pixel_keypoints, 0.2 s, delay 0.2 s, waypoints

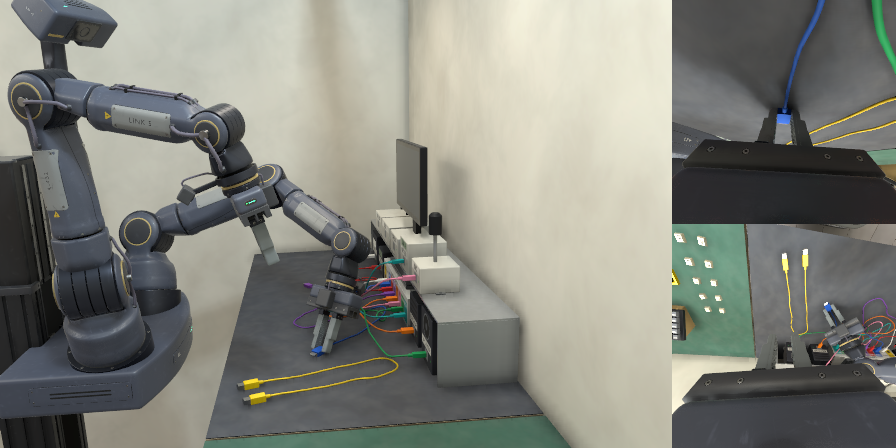R -111 51 932, 33 90 29, -28 -20 94, 20. L -30 258 1180, -28 94 -18, 78 11 -62, 19. Base. Camera 521, -4 -98 -22

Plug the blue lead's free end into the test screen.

R407446500435549501431540501 L499562497486644501479641491 B500500500
